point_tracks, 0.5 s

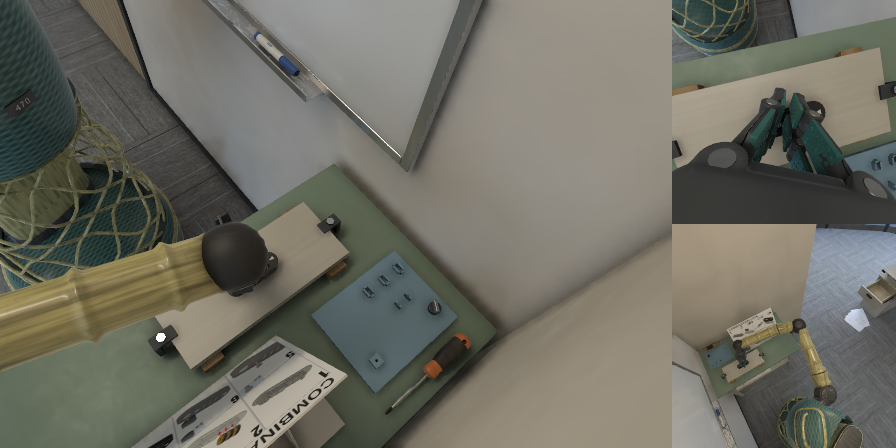R -163 69 782, -15 12 98, 98 -11 16, 9. Base. Camera 1595, 10 -48 -87
0: (237.9, 259.4, 0.664)
1: (234.1, 263.1, 0.780)
2: (250.7, 261.0, 0.784)
base: (0.000, 0.000, 0.000)

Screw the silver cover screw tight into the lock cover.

0: (225.9, 257.1, 0.664)
1: (243.6, 260.6, 0.784)
2: (253.3, 265.8, 0.781)
